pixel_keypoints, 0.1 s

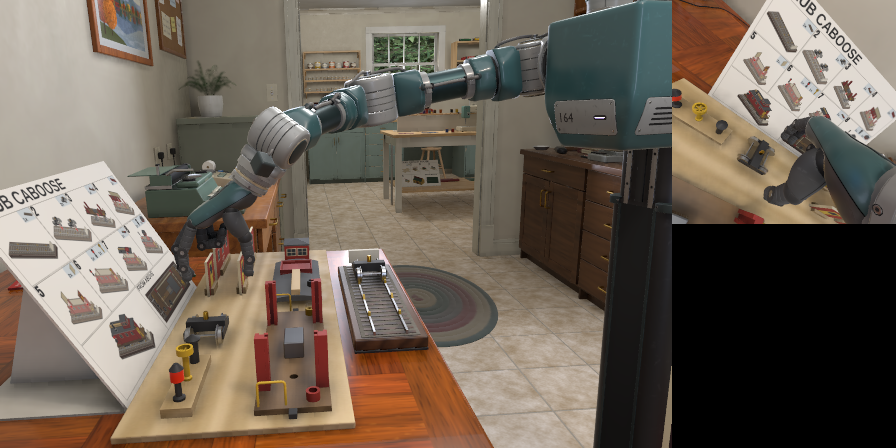R -181 70 779, 3 97 24, -100 5 -6, 76, tips 15 1 124, 24 92 125, 6 92 125, -10 40 66, -21 39 60. Base. Camera 358, -3 -97 -23

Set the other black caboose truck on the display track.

R360479487396592487337596487t500500500i500500500m500500500r500500500l500500500 B500500500
